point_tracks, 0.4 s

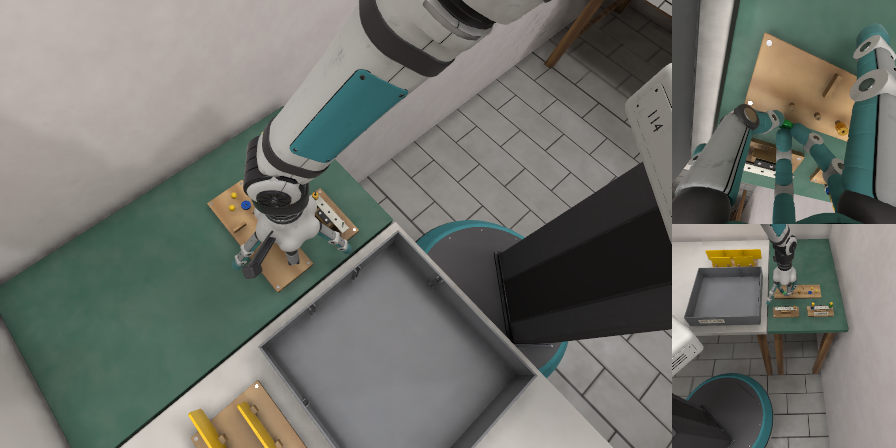R -80 30 670, -4 37 93, -16 -92 36, 11, tips 0 -14 146, 99 -32 140, 9 13 147, -6 8 146, -95 -31 142. Camera 1458, 4 -37 -93
0: (284.9, 213.3, 0.558)
1: (291.9, 247.2, 0.664)
2: (290.0, 231.5, 0.675)
3: (0.000, -0.014, 0.146)
4: (0.099, -0.032, 0.140)
5: (0.009, 0.013, 0.147)
6: (-0.006, 0.008, 0.146)
7: (-0.095, -0.031, 0.142)

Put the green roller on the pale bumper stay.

0: (297.5, 175.4, 0.538)
1: (300.7, 213.7, 0.646)
2: (302.1, 203.4, 0.654)
3: (0.000, -0.006, 0.142)
4: (0.098, -0.032, 0.141)
5: (0.004, 0.003, 0.141)
6: (-0.003, 0.006, 0.144)
7: (-0.090, -0.029, 0.144)
